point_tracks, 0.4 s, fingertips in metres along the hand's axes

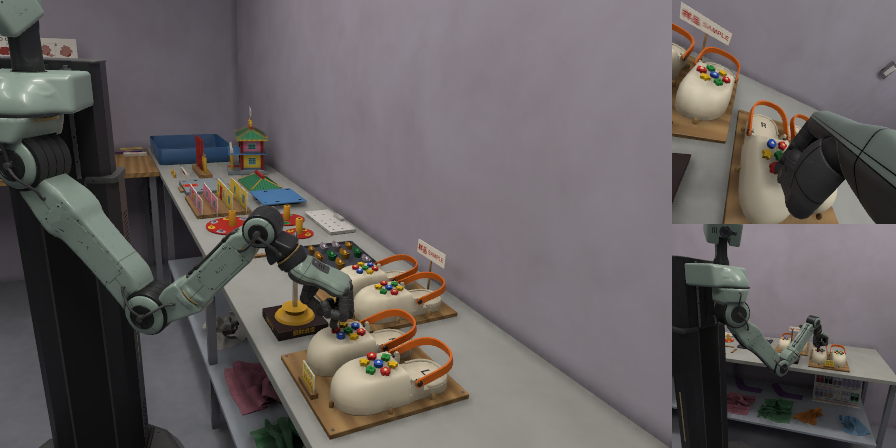R -7 212 1109, 6 94 33, 99 -3 -11, 0, tips 27 53 97, 23 58 149, 8 52 90, -14 49 80. Base. Camera 667, 4 -94 -33
0: (328.0, 270.8, 1.070)
1: (327.0, 321.7, 1.110)
2: (336.2, 321.7, 1.108)
3 thumb: (0.027, 0.053, 0.097)
4 index: (0.023, 0.058, 0.149)
5 middle: (0.008, 0.052, 0.090)
6 ring: (-0.014, 0.049, 0.080)
base: (0.000, 0.000, 0.000)

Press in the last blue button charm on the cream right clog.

0: (334.0, 275.3, 1.048)
1: (332.2, 327.3, 1.088)
2: (341.7, 327.3, 1.086)
3 thumb: (0.027, 0.053, 0.096)
